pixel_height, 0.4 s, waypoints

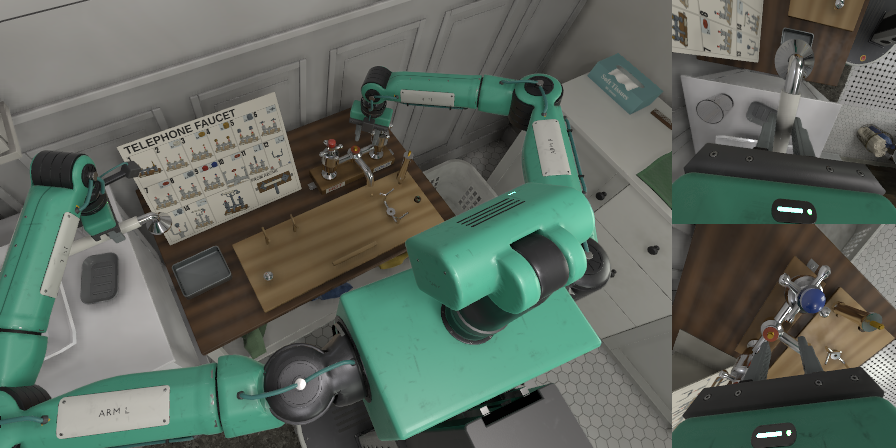R 154 973 802, -1 100 -1, 97 1 -25, 41. L -405 798 387, 0 100 0, 49 0 -87, 23. Base. Camera 1141, 6 88 46, 100 -7 0

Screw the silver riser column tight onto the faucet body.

R381137186500412500500 L115230344499501500477 B501500500
